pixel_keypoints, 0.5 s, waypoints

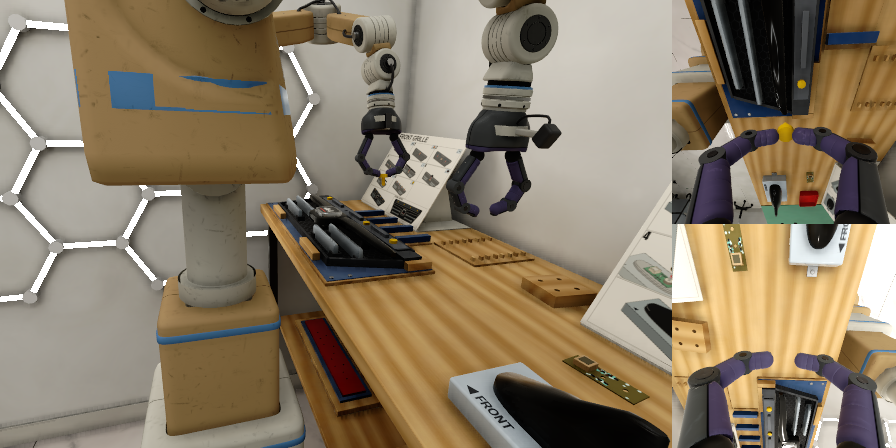R 212 -11 561, -6 94 33, -94 6 -32, 21, tips 0 -19 130, 0 19 130. L 103 -102 861, 3 100 9, 94 -6 33, 13, tips 0 17 130, 0 -13 130. Base. Camera 328, 3 -96 -27

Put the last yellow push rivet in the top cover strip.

R666360485665488474641491474t500500500i500501500 L543346508543426531535426536t500496498i500507497 B500500500
